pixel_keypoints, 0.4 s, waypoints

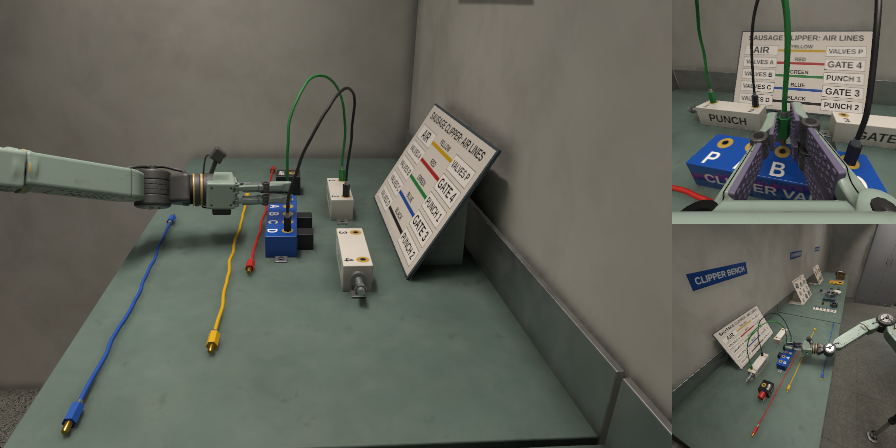R -111 -67 1095, 97 -1 26, 25 36 -90, 14. Base. Camera 452, 2 -93 -38

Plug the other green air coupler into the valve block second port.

R384448500443446494445451506 B500500500
